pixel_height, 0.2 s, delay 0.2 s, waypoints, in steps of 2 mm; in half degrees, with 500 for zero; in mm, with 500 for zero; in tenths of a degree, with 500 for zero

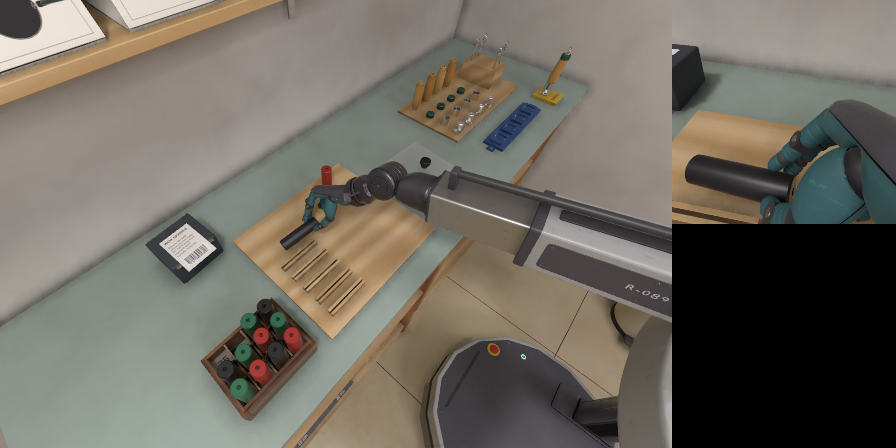R -60 622 457, -43 84 -33, -61 0 79, 22, tips 14 28 121, 24 64 123, 7 67 122, -9 26 69, -16 30 58. Base. Camera 1538, 0 81 59, 100 0 0

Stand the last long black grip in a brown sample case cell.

R311215469521487476486t502515495i499493499m500493498r500500500l500500500 B500500500
